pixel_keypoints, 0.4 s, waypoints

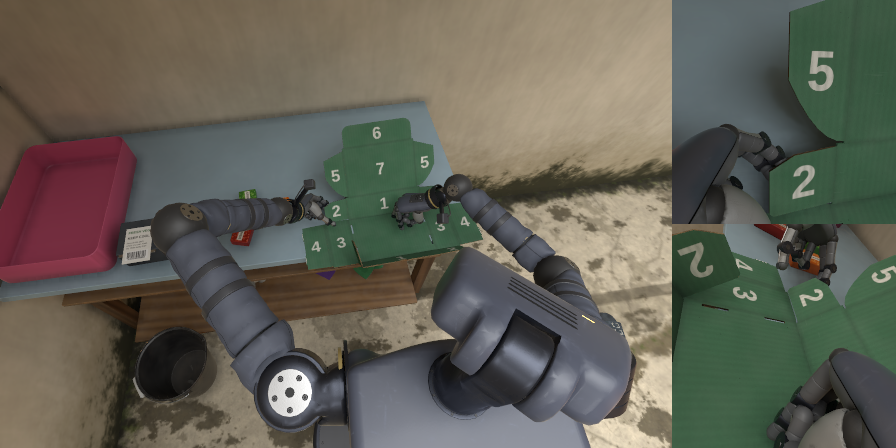R 202 7 1115, -9 63 77, -94 -30 14, 0, tips 21 44 80, 18 45 123, 6 43 74, -10 40 66, -22 39 60. L -21 -27 1103, 72 41 56, 23 62 -75, 62, tips 15 -8 124, 23 -86 125, 6 -85 125, -10 -40 66, -22 -39 60. Base. Camera 972, -2 -52 -85

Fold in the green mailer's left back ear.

R573466512566507511560505511t500501501i496522504m500500501r500500500l500499500 L465463483498501488492477482t500501500i500500500m500499501l501500500 B500500500
